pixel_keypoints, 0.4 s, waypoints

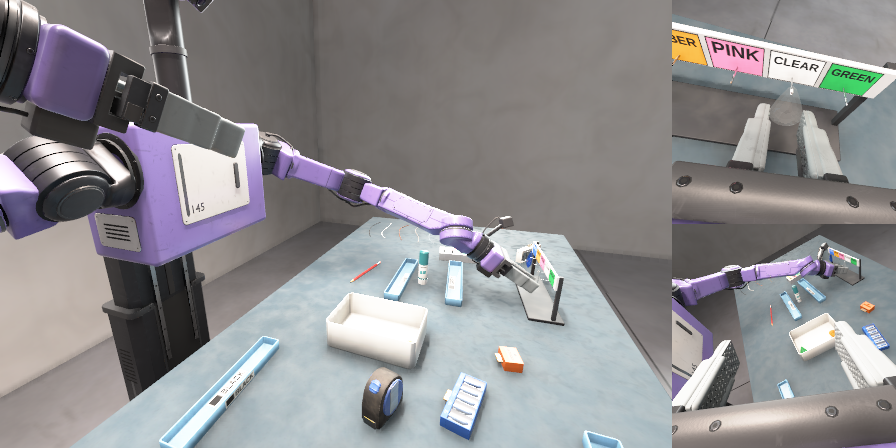R -135 -93 309, 54 12 83, 76 35 -54, 94. L 467 141 775, 80 59 -13, -34 26 -90, 29. Base. Camera 1223, -2 -96 -28

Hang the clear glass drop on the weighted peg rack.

L651542498696595489691578507 B500500500
